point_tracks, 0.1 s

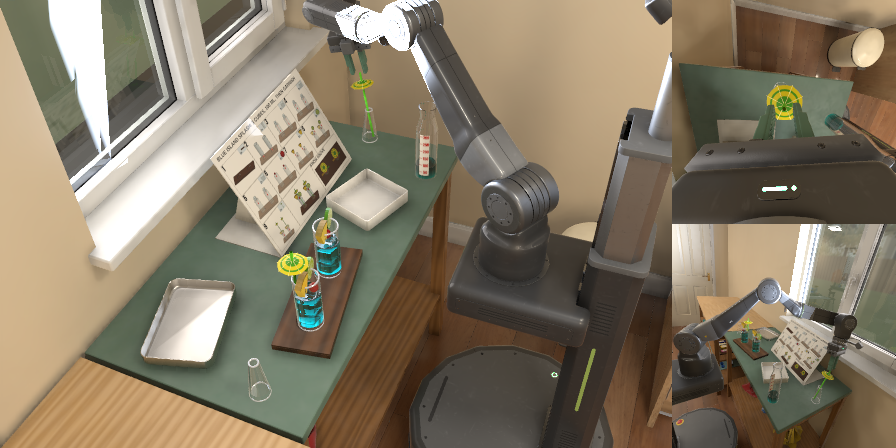R 62 -425 1950, 26 67 69, 94 -2 -33, 25. Base. Camera 1220, -6 -74 -67
0: (346.8, 30.0, 1.867)
1: (349.8, 68.5, 1.958)
2: (365.5, 67.0, 1.943)
base: (0.000, 0.000, 0.000)

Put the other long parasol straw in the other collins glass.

0: (348.1, 35.4, 1.875)
1: (351.6, 73.5, 1.966)
2: (366.2, 72.1, 1.952)
